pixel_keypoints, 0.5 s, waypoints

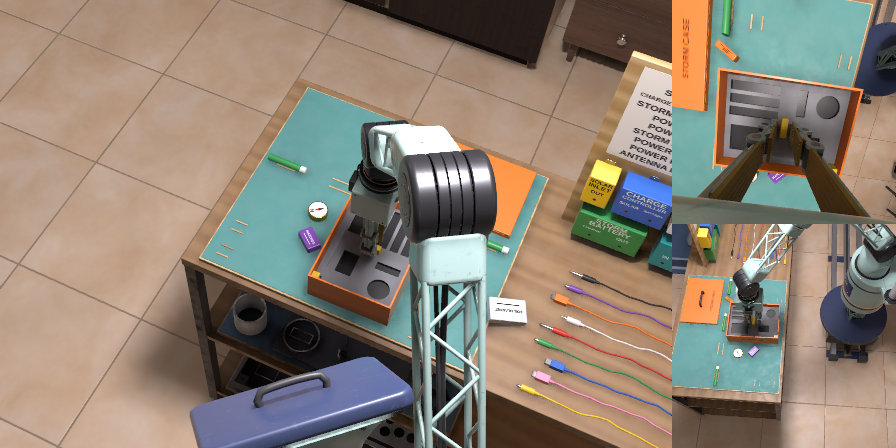R 79 36 2011, -4 54 84, -40 76 -51, 26. Base. Camera 2612, 4 -54 -84

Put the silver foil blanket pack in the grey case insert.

R566481483564510486555544482 B500500500
